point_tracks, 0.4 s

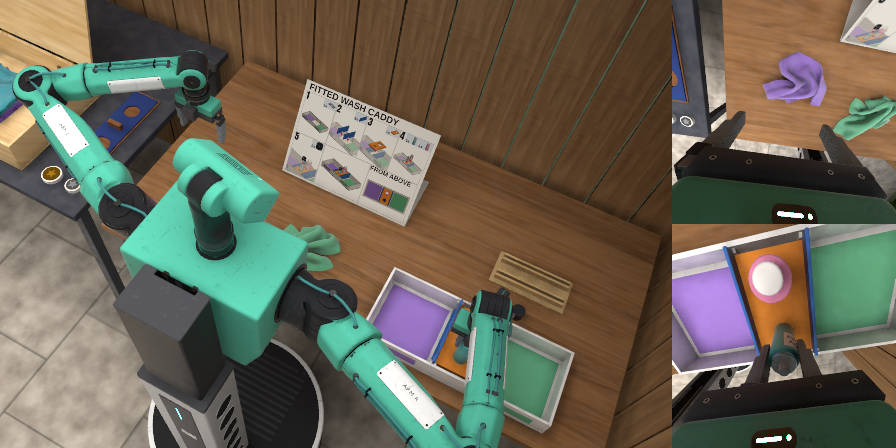R 322 298 1537, -7 55 83, 88 42 -20, 37. L -356 -253 1678, -7 55 83, 88 42 -21, 110. Base. Camera 1562, 6 -55 -84
0: (479.8, 324.7, 1.437)
1: (456.1, 339.5, 1.543)
2: (477.6, 350.3, 1.532)
10: (196.5, 95.9, 1.579)
11: (222.2, 137.8, 1.665)
12: (181.5, 118.7, 1.692)
base: (0.000, 0.000, 0.000)

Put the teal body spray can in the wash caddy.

0: (475.4, 331.5, 1.468)
1: (454.3, 346.4, 1.573)
2: (471.6, 355.2, 1.563)
10: (196.4, 95.8, 1.579)
11: (222.2, 137.8, 1.665)
12: (181.4, 118.8, 1.692)
